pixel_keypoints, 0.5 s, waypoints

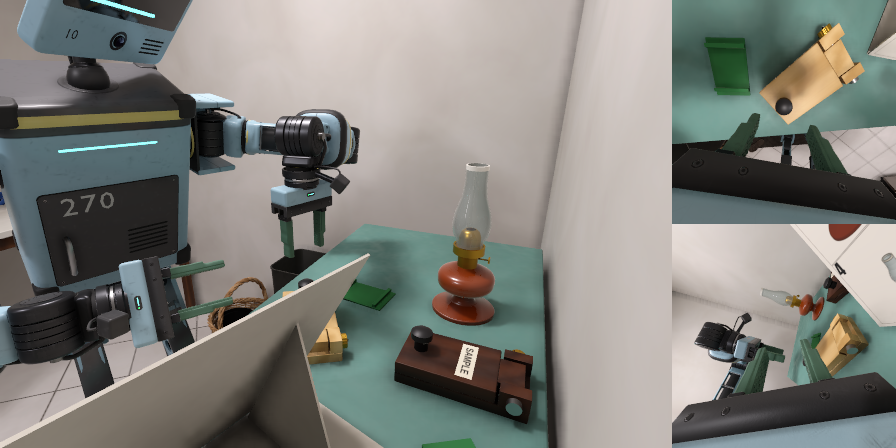R -172 88 558, 88 -18 43, 25 96 -11, 44. L -61 41 737, 1 94 33, -71 24 -66, 65. Base. Camera 1283, -1 -94 -33

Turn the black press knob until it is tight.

done
